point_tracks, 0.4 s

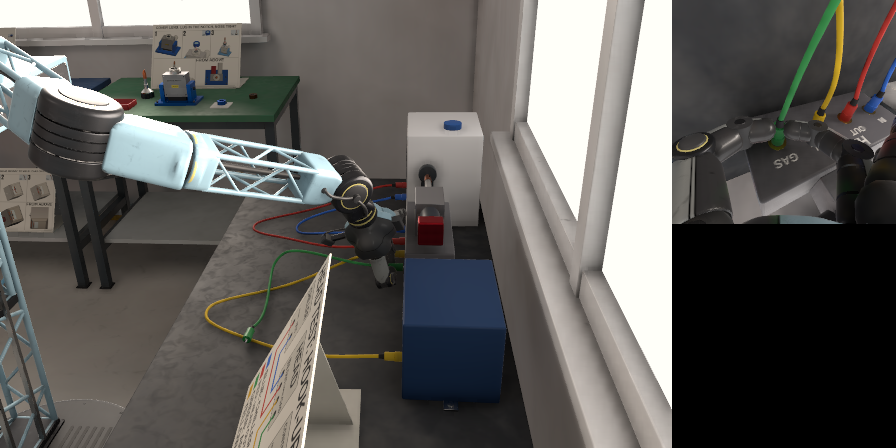R 117 89 1408, 37 58 72, 3 -79 62, 7, tips 0 -21 156, 30 126 156, 0 9 158, -30 126 156. Camera 749, -4 -90 -43
0: (371.9, 232.7, 1.321)
1: (390.8, 270.6, 1.400)
2: (390.5, 259.9, 1.416)
3: (0.000, -0.021, 0.156)
4: (0.030, 0.126, 0.156)
5: (0.000, 0.009, 0.158)
6: (-0.030, 0.126, 0.156)

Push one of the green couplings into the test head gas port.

0: (378.0, 232.3, 1.319)
1: (396.7, 268.7, 1.399)
2: (396.5, 260.9, 1.412)
3: (0.000, -0.004, 0.146)
5: (0.000, -0.018, 0.138)
6: (-0.030, 0.126, 0.155)
